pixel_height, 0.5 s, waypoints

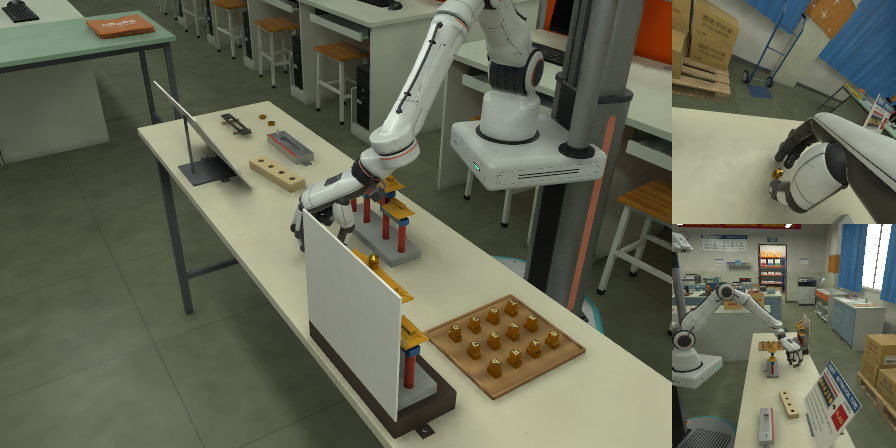R -44 750 1135, -6 100 1, -98 -6 19, 31, tips 22 40 177, 33 92 178, 9 92 178, -14 57 94, -30 55 85. Base. Camera 781, -1 52 86, 100 2 0

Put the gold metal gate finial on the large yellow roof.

R323251023500500500490t500505500i500495500m500495500r500500500l501500500 B500500500
